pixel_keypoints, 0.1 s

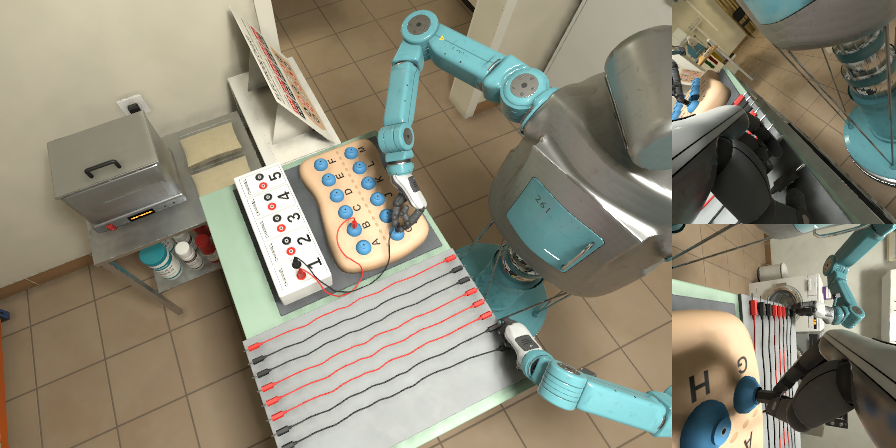R 162 4 1047, -35 80 49, 75 55 -37, 0, tips 14 38 123, 16 58 126, 6 45 62. L 419 296 985, 4 45 89, 26 86 -44, 27, tips 16 -16 108, 17 -73 108, 6 -44 74. Base. Camera 1896, -3 -45 -89

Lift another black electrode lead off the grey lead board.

R581444507557498508564505508t506528487i507470484m500500500 L687667512672691514665671508t501490499i500505500m500500500 B500500500
